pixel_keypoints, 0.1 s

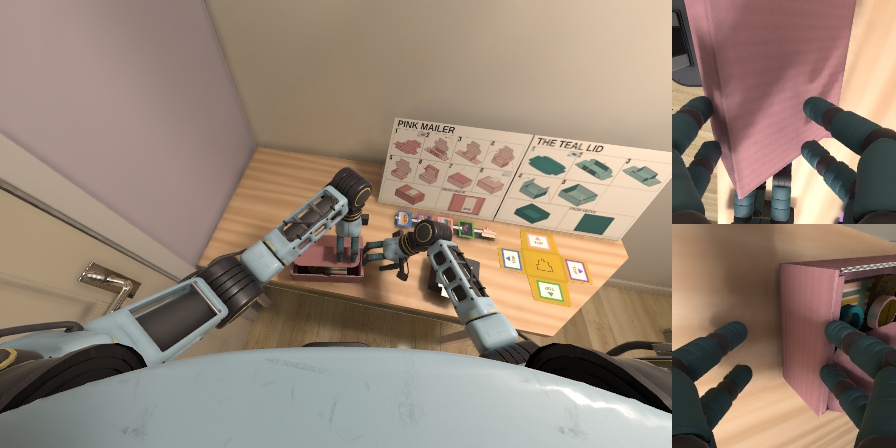R 118 112 760, -53 39 75, -85 -30 -44, 53, tips 19 -33 131, 19 36 131, -19 36 131, -19 -33 131. L 31 48 699, -1 56 83, 4 -83 56, 61, tips 19 21 131, 19 -56 131, -19 -56 130, -19 21 131. Base. Head 0 60. Camera 776, 0 -50 -86

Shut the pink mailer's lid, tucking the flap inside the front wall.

R563536509544557504529551516i500485499m500486499r500500499 L512497527510512522510546535i500504500m500503501r500500500 B500500500
